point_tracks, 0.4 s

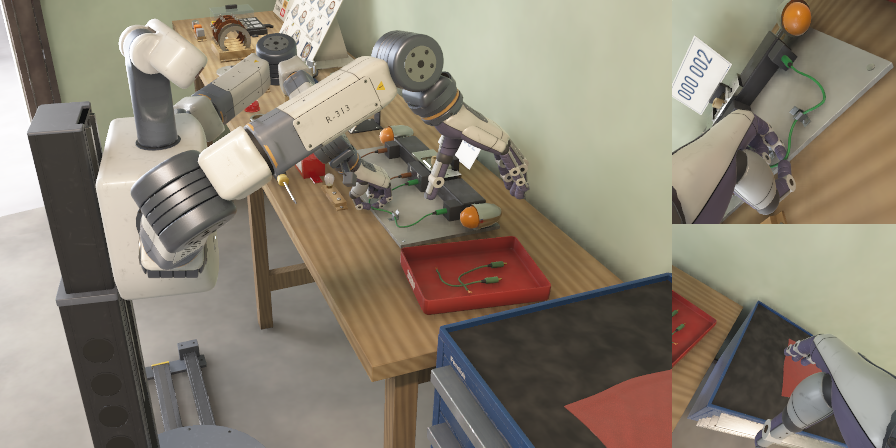R 191 -51 1038, 2 86 50, 99 -10 14, 96, tips 15 -12 123, 21 106 124, 4 106 125, -13 107 122, -28 104 102. L 81 -34 1712, -4 75 67, -96 15 -23, 0, tips 17 -37 106, 19 -52 108, 7 -45 63, -10 -42 56, -22 -42 51. Base. Camera 839, -2 -86 -50
0: (478.2, 106.0, 0.978)
1: (431.0, 190.6, 1.030)
2: (510.6, 183.0, 1.046)
3: (0.015, -0.012, 0.123)
4: (0.021, 0.106, 0.124)
5: (0.004, 0.106, 0.125)
6: (-0.013, 0.107, 0.122)
7: (-0.028, 0.104, 0.102)
10: (374.1, 167.0, 1.632)
11: (366.1, 209.0, 1.709)
12: (374.4, 207.7, 1.714)
13: (0.017, -0.037, 0.106)
14: (0.019, -0.052, 0.108)
15: (0.007, -0.045, 0.063)
16: (-0.010, -0.042, 0.056)
17: (-0.022, -0.042, 0.051)
base: (0.000, 0.000, 0.000)

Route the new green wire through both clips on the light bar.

10: (365.6, 156.0, 1.656)
11: (357.4, 198.0, 1.733)
12: (365.4, 196.7, 1.738)
13: (0.018, -0.041, 0.104)
14: (0.020, -0.048, 0.105)
16: (-0.010, -0.042, 0.057)
